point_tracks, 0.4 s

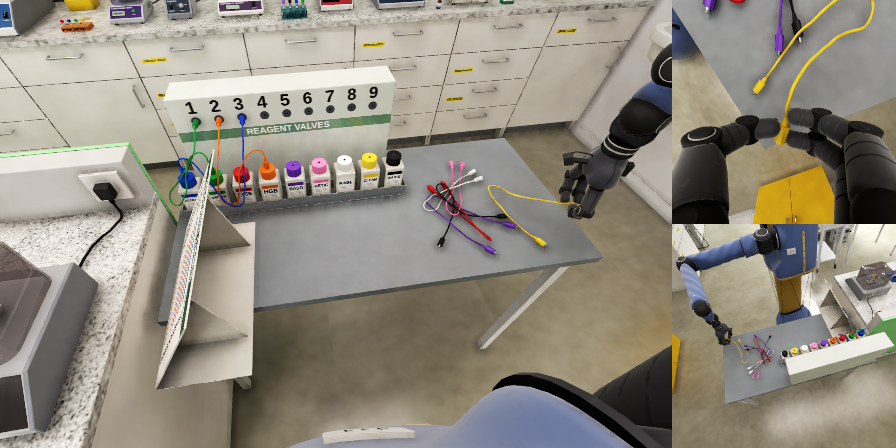R 596 -45 815, 3 62 79, 32 -75 58, 6, tips 0 -16 158, 15 12 160, -15 13 160. Base. Camera 1511, -1 -64 -77
0: (598.2, 170.1, 0.720)
1: (569.8, 209.1, 0.807)
2: (568.7, 201.8, 0.822)
3: (0.000, -0.016, 0.158)
4: (0.015, 0.012, 0.160)
5: (-0.015, 0.013, 0.160)
base: (0.000, 0.000, 0.000)

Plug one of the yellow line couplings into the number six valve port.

0: (600.1, 167.5, 0.713)
1: (571.5, 206.2, 0.801)
2: (570.3, 200.5, 0.813)
3: (0.000, -0.008, 0.154)
4: (0.015, 0.005, 0.157)
5: (-0.015, 0.006, 0.157)
